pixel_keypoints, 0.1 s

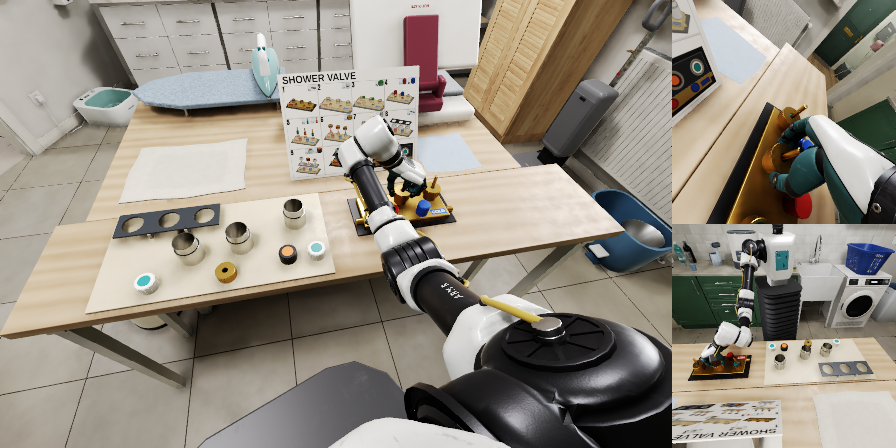R 186 -89 807, -2 63 78, 100 -5 7, 39, tips 15 19 124, 24 73 125, 6 73 125, -10 42 56, -22 42 51. Base. Camera 630, 2 -63 -78

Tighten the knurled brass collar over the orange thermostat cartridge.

R575400501558448509573454493t503526493i499489498m499489497r500500500l500500500 B500500500
